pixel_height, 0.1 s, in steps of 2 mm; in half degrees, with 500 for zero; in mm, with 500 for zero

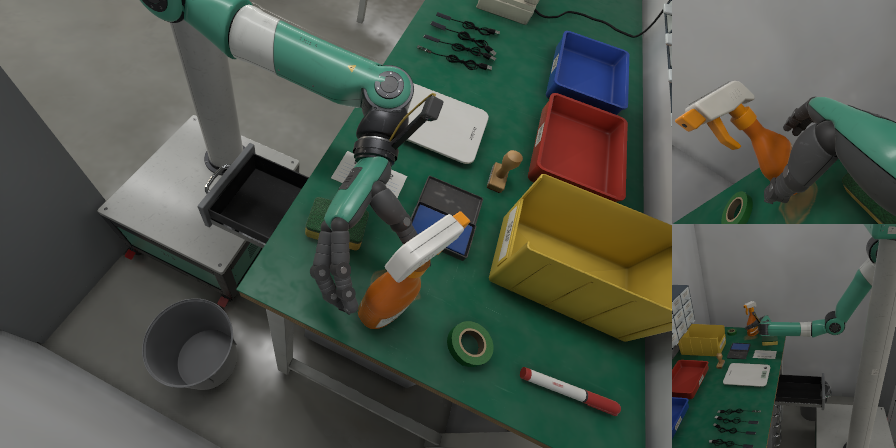R 115 460 190, 44 50 -74, -86 0 -51, 106, tips 22 -5 153, 30 121 155, 6 122 154. Camera 1339, 9 86 51, 99 -11 0

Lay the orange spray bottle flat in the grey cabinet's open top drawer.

R387287435500500500493t500501500i500499500m500497500
